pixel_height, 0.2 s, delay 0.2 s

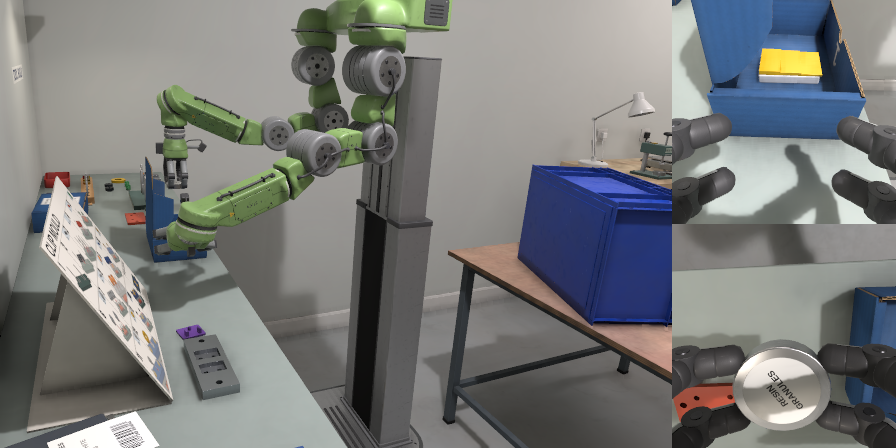R -459 385 1547, -2 100 1, 40 2 -92, 38, tips 19 -28 130, 18 26 130, -18 25 130, -18 -27 130. L -347 437 1212, -35 47 81, 91 -1 41, 60, tips 18 38 139, 18 -38 139, -18 -38 138, -18 38 139. Base. Camera 505, 2 29 96, 100 -5 0

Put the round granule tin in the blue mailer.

R182199109498500501485t500507497i500489496m500489496r500512496 L182242067499500500499t500500499i500500500m500500500r500501501 B500500500
